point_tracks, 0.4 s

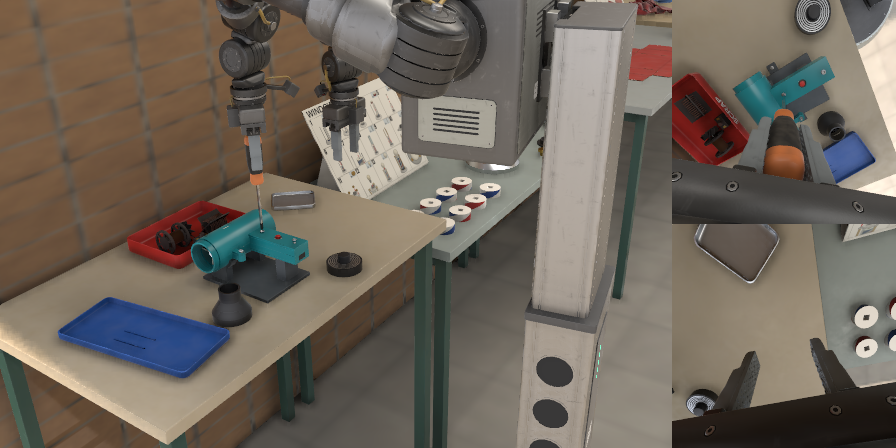R 24 -172 1803, 5 90 43, 60 -37 71, 56. L -157 -125 1497, 5 90 44, 16 42 -89, 29. Base. Camera 791, -4 -90 -44
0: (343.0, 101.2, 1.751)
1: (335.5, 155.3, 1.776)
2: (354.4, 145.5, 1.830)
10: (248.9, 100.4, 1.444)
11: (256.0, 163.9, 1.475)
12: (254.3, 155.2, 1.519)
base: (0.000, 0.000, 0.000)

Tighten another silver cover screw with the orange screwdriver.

0: (343.0, 101.1, 1.751)
1: (335.5, 155.2, 1.776)
2: (354.3, 145.4, 1.830)
10: (249.2, 100.5, 1.444)
11: (259.5, 160.0, 1.494)
12: (250.6, 158.8, 1.502)
